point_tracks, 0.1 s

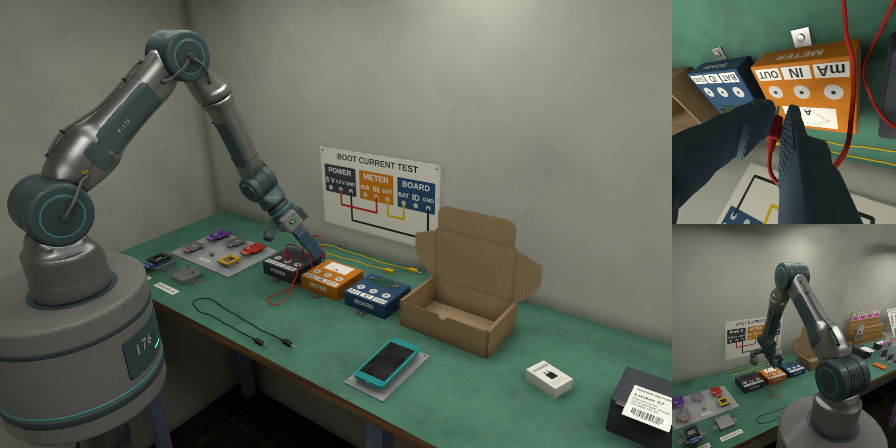R -48 82 1446, 62 75 25, -24 -12 96, 10. Base. Camera 1606, -6 -92 -39
0: (288.9, 219.9, 1.417)
1: (318.4, 254.3, 1.431)
2: (316.1, 252.3, 1.461)
base: (0.000, 0.000, 0.000)

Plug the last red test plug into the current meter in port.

0: (293.1, 220.1, 1.420)
1: (320.8, 254.4, 1.447)
2: (320.7, 251.4, 1.466)
